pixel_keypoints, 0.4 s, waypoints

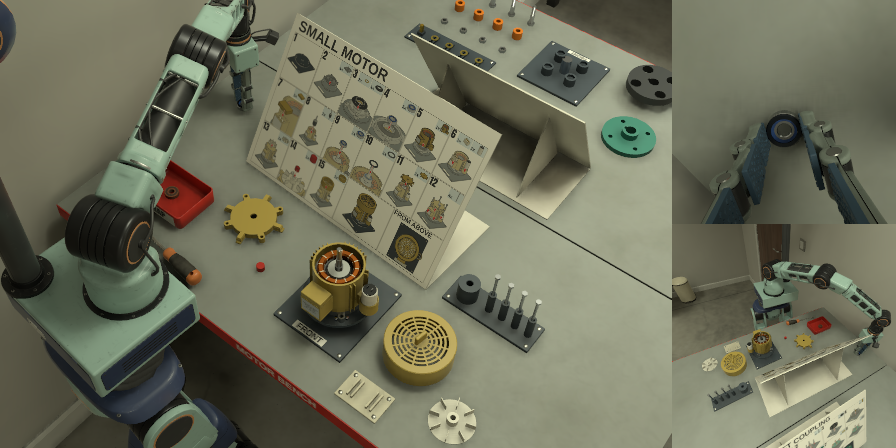R -222 -302 2055, -1 62 79, 50 68 -53, 30. Base. Camera 1458, 1 -62 -78

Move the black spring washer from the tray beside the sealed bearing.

R403252500401299502412322499 B500500500
